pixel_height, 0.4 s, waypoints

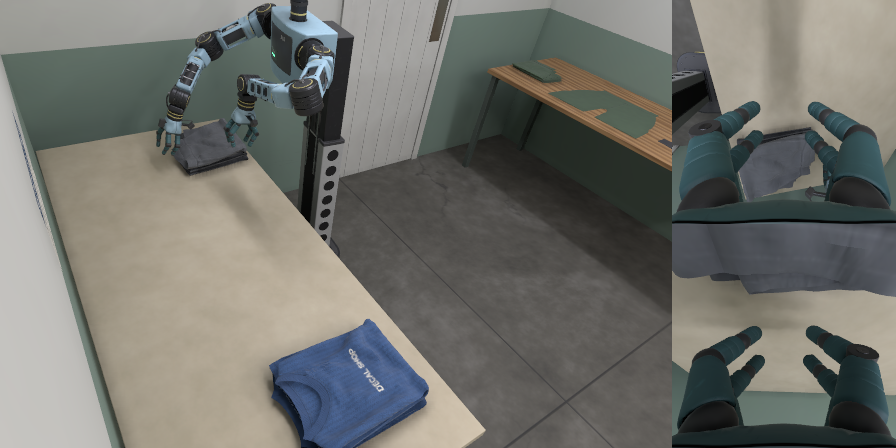R -572 1060 1656, -29 94 -19, 59 2 -81, 45, tips 18 -31 131, 19 31 131, -19 30 131, -19 -31 131. L -252 918 1531, -15 98 -9, -83 -17 -53, 49, tips 19 33 132, 19 -33 132, -19 -32 131, -19 33 131. Base. Camera 1148, 7 64 77, 99 -12 0

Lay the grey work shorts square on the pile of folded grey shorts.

R164136136503500496503t500499500i500502500m500502500r500499500 L239140231500500500501t500500500i500500500m500500500 B500500500
